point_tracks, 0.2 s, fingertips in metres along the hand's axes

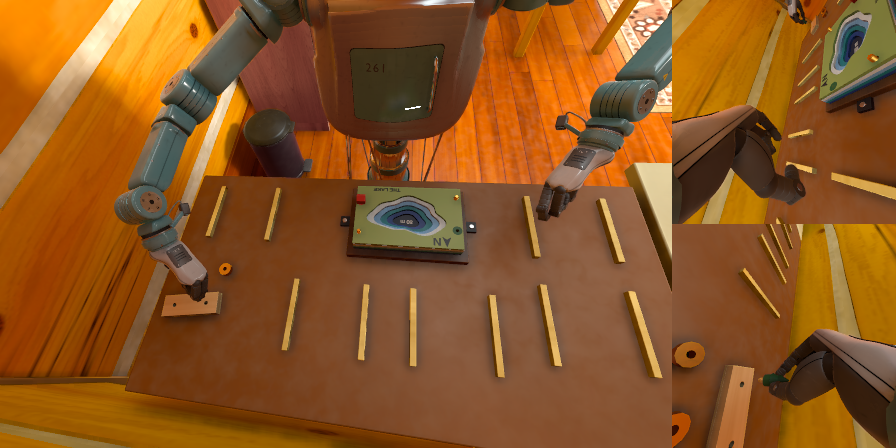R -316 157 669, -18 76 62, 81 48 -35, 3, tips 15 33 124, 16 58 126, 6 45 63. L 441 -19 607, 16 80 58, 81 -44 39, 28, tips 16 -17 107, 16 -76 107, 6 -43 74. Base. Camera 722, -12 -45 -89
0: (186.7, 255.8, 0.595)
1: (190.3, 290.3, 0.673)
2: (196.9, 296.1, 0.665)
3 thumb: (0.015, 0.033, 0.124)
4 index: (0.016, 0.058, 0.126)
5 middle: (0.006, 0.045, 0.063)
10: (569.2, 159.1, 0.538)
11: (558.4, 208.7, 0.616)
12: (546.0, 218.9, 0.598)
13 thumb: (0.016, -0.017, 0.107)
14 index: (0.016, -0.076, 0.107)
15 middle: (0.006, -0.043, 0.074)
base: (0.000, 0.000, 0.000)

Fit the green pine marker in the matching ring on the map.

0: (200.5, 248.4, 0.589)
1: (204.0, 285.3, 0.666)
2: (210.0, 290.0, 0.659)
3 thumb: (0.016, 0.045, 0.121)
4 index: (0.018, 0.046, 0.122)
5 middle: (0.006, 0.045, 0.062)
10: (569.2, 159.2, 0.538)
11: (558.4, 208.7, 0.616)
12: (545.9, 219.0, 0.598)
